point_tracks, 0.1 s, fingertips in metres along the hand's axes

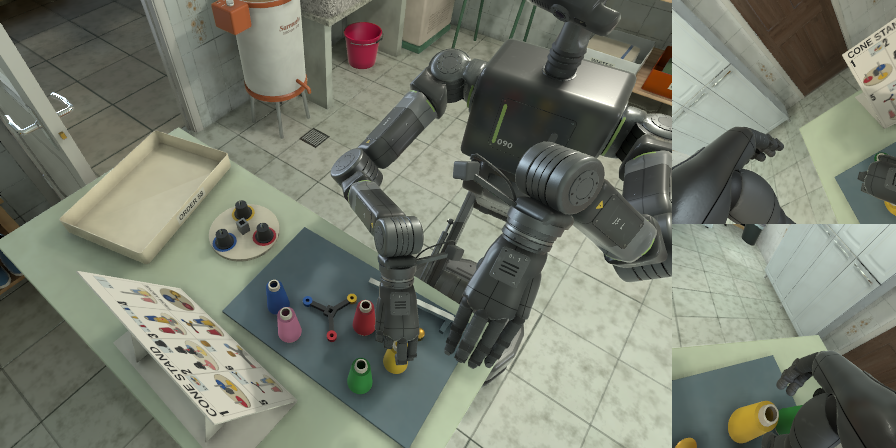R 127 224 852, 1 62 78, 2 78 -62, 50, tips 15 14 125, 24 79 126, 7 79 125, -10 40 66, -22 39 59. L 190 129 612, 2 62 78, 56 -65 51, 96, tips 15 12 123, 21 -106 124, 4 -106 125, -13 -107 122, -28 -104 102. Camera 941, -1 -62 -78
0: (407.7, 309.4, 0.758)
1: (398.2, 321.8, 0.873)
2: (402.2, 355.8, 0.830)
3 thumb: (0.015, 0.014, 0.125)
4 index: (0.024, 0.079, 0.126)
5 middle: (0.007, 0.079, 0.125)
6 ring: (-0.010, 0.040, 0.066)
7 little: (-0.022, 0.039, 0.059)
10: (494.0, 268.9, 0.518)
11: (486.9, 285.2, 0.642)
12: (453.7, 348.6, 0.583)
13 thumb: (0.015, 0.012, 0.123)
14 index: (0.021, -0.106, 0.124)
15 middle: (0.004, -0.106, 0.125)
16 ring: (-0.013, -0.107, 0.122)
17 little: (-0.028, -0.104, 0.102)

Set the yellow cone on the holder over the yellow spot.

0: (406.5, 312.9, 0.769)
1: (397.4, 324.7, 0.885)
2: (401.2, 358.5, 0.841)
7 little: (-0.021, 0.039, 0.059)
10: (494.3, 269.3, 0.518)
11: (487.2, 285.5, 0.642)
12: (454.0, 349.0, 0.582)
